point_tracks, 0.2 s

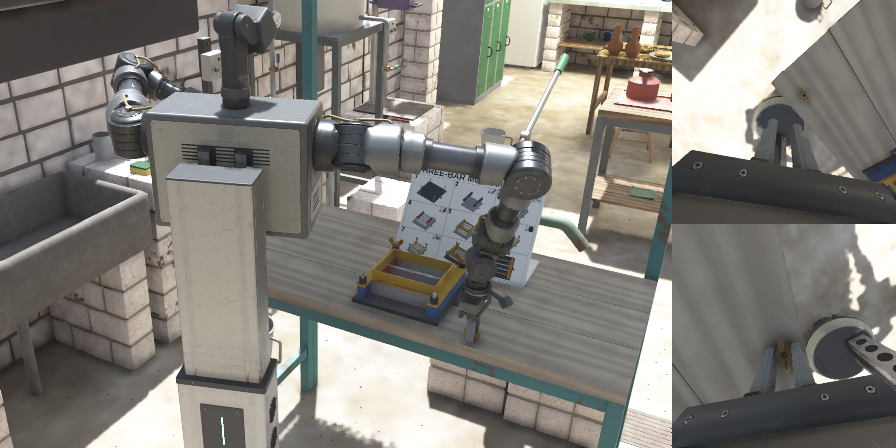R 353 284 1846, -1 90 43, -51 37 -78, 21. L -357 -52 2083, -1 90 43, 99 -5 13, 20. Base. Camera 1933, 1 -90 -43
0: (475.8, 293.1, 1.793)
1: (474.2, 329.1, 1.861)
2: (468.5, 336.7, 1.830)
10: (210.2, 166.7, 2.031)
11: (219.7, 204.8, 2.085)
12: (206.0, 205.5, 2.080)
base: (0.000, 0.000, 0.000)

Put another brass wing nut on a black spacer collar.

0: (476.1, 283.4, 1.782)
1: (473.0, 321.8, 1.842)
2: (470.2, 325.6, 1.826)
10: (210.0, 166.8, 2.030)
11: (219.6, 204.8, 2.085)
12: (205.8, 205.5, 2.080)
